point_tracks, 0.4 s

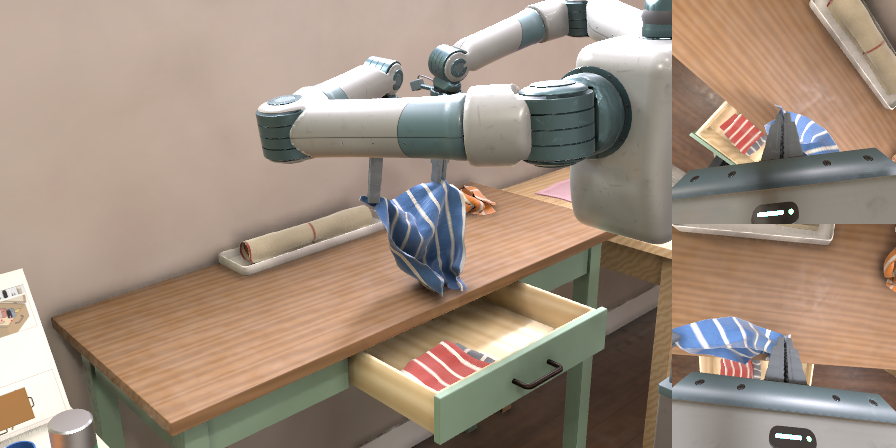R 233 -109 1814, -3 90 43, 82 -22 54, 3. L 80 -59 1693, -4 90 42, -5 -43 90, 2. Base. Camera 1622, -4 -94 -34
0: (442.3, 124.7, 1.763)
1: (433.8, 176.1, 1.808)
2: (441.2, 174.2, 1.820)
10: (376.2, 141.5, 1.642)
11: (372.2, 193.0, 1.703)
12: (373.2, 197.2, 1.683)
base: (0.000, 0.000, 0.000)

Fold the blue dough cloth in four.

0: (431.4, 92.4, 1.763)
1: (420.8, 143.8, 1.812)
2: (428.7, 141.8, 1.826)
10: (359.1, 106.7, 1.646)
11: (354.5, 158.3, 1.711)
12: (353.1, 162.0, 1.693)
